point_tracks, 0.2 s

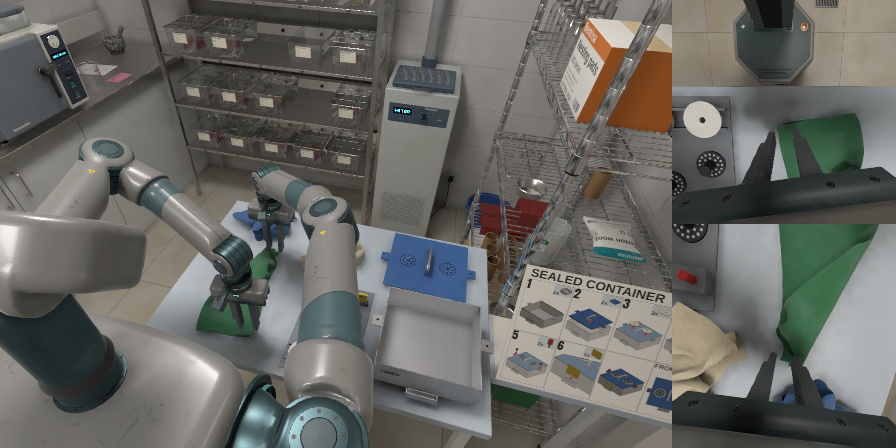R -193 70 1203, -3 74 67, -97 -19 17, 28. L -229 261 994, -2 74 67, -99 -9 8, 30. Base. Camera 912, 2 -74 -68
0: (271.1, 216.6, 1.122)
1: (281.5, 246.6, 1.198)
2: (267.3, 243.5, 1.207)
10: (240.7, 294.5, 0.913)
11: (238.2, 321.5, 0.996)
12: (256.9, 323.7, 0.992)
base: (0.000, 0.000, 0.000)

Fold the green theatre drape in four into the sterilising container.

0: (271.2, 222.3, 1.137)
1: (282.0, 251.4, 1.213)
2: (267.9, 248.5, 1.222)
10: (242.3, 300.4, 0.927)
11: (239.9, 326.4, 1.010)
12: (258.3, 328.6, 1.006)
